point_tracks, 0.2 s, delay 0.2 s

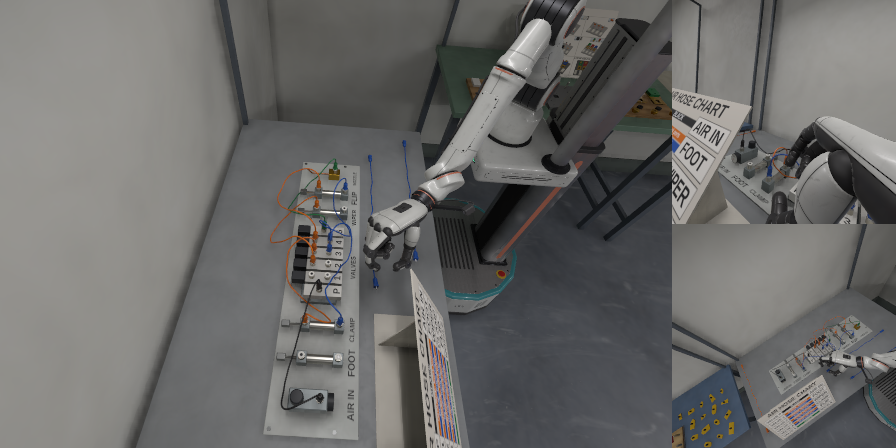R 124 120 861, -23 95 23, -84 -7 -54, 26, tips 23 33 155, 23 100 157, 9 62 105, -14 57 93, -30 56 85. Base. Camera 903, 6 -59 -80
0: (396.7, 225.7, 0.834)
1: (390.7, 270.3, 0.874)
2: (376.9, 270.4, 0.849)
3: (0.023, 0.033, 0.155)
4: (0.023, 0.100, 0.157)
5: (0.009, 0.062, 0.105)
6: (-0.014, 0.057, 0.093)
7: (-0.030, 0.056, 0.085)
base: (0.000, 0.000, 0.000)

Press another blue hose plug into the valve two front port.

0: (419.3, 211.8, 0.910)
1: (417.3, 253.8, 0.949)
2: (401.8, 252.4, 0.940)
4: (0.023, 0.100, 0.156)
7: (-0.030, 0.056, 0.084)
